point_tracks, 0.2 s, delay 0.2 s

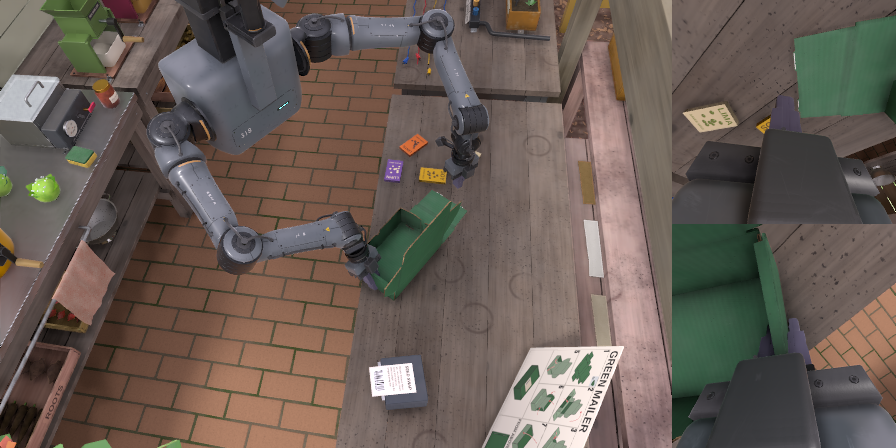R 118 178 1516, 41 70 58, -66 67 -35, 14. L 391 -132 1610, 9 53 85, -86 47 -20, 0. Base. Camera 1408, -9 -53 -85
0: (358.9, 255.3, 1.445)
1: (377.4, 277.7, 1.521)
2: (370.3, 285.7, 1.510)
10: (461.1, 158.1, 1.508)
11: (454.2, 183.2, 1.608)
12: (459.2, 180.4, 1.612)
base: (0.000, 0.000, 0.000)

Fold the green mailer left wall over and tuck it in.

0: (358.1, 256.2, 1.453)
1: (376.9, 279.1, 1.526)
2: (370.4, 286.5, 1.515)
10: (460.7, 162.7, 1.533)
11: (454.2, 187.5, 1.632)
12: (458.3, 184.0, 1.638)
